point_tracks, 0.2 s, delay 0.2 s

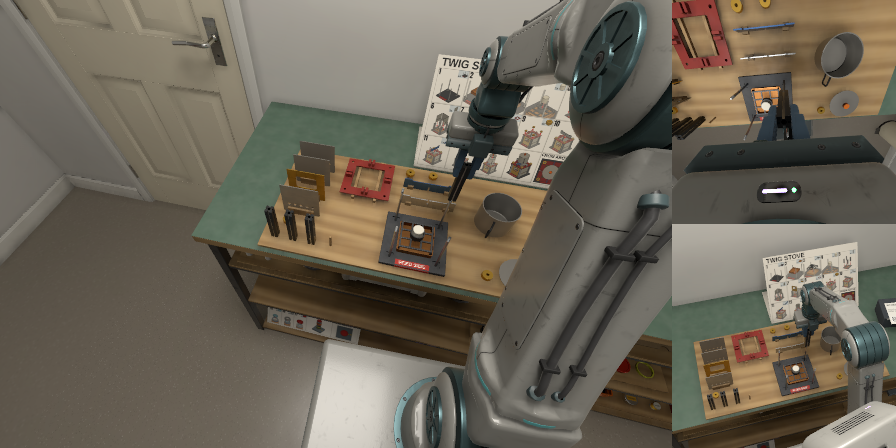R 261 -108 672, 0 58 82, 97 19 -14, 18. Camera 709, 0 -58 -81
0: (484.5, 121.2, 0.574)
1: (453.5, 168.4, 0.675)
2: (472.4, 171.5, 0.670)

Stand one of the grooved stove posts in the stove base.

0: (475.1, 142.5, 0.613)
1: (448.4, 184.3, 0.713)
2: (463.4, 186.9, 0.709)
